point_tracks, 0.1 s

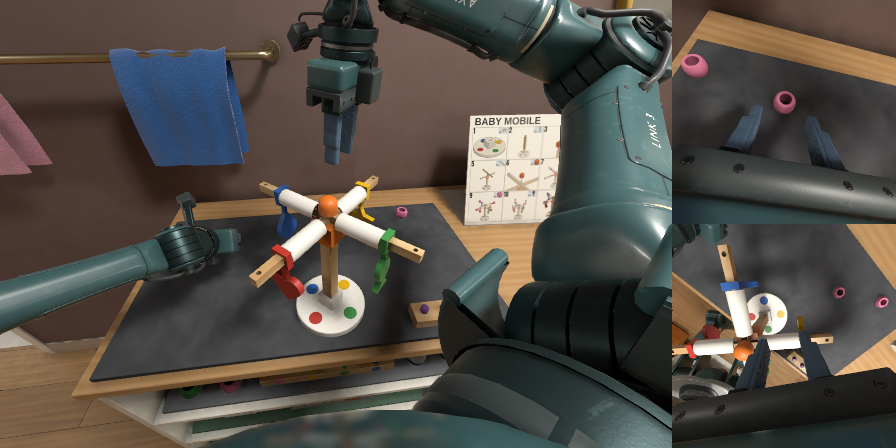R 5 -113 392, -6 75 66, 47 -56 68, 36. L -268 35 610, -10 -2 99, 99 -7 10, 52. Base. Head -37 40. Camera 1322, 0 -77 -64
0: (345.2, 56.9, 0.313)
1: (329.3, 156.0, 0.373)
2: (346.1, 142.8, 0.411)
10: (201.9, 242.3, 0.490)
11: (238.3, 236.5, 0.613)
12: (207.1, 238.7, 0.606)
base: (0.000, 0.000, 0.000)
head: (-0.644, 0.693)

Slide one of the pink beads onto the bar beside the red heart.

0: (346.9, 57.6, 0.323)
1: (331.7, 154.1, 0.383)
2: (345.2, 140.8, 0.422)
10: (201.3, 242.5, 0.490)
11: (237.8, 236.2, 0.613)
12: (206.5, 238.4, 0.605)
